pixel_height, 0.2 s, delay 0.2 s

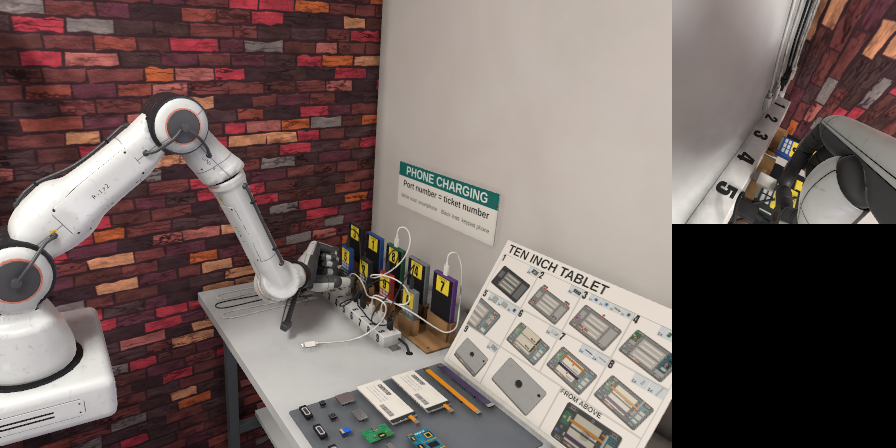R 55 584 1289, 89 25 38, -39 1 92, 0, tips 24 57 156, 26 75 157, 10 64 89, -15 61 79, -31 59 72. Base. Camera 662, 1 32 95, 100 -3 0

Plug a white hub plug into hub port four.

R349278075500500500500t502512493i502489494m500500501r500501499l501500500
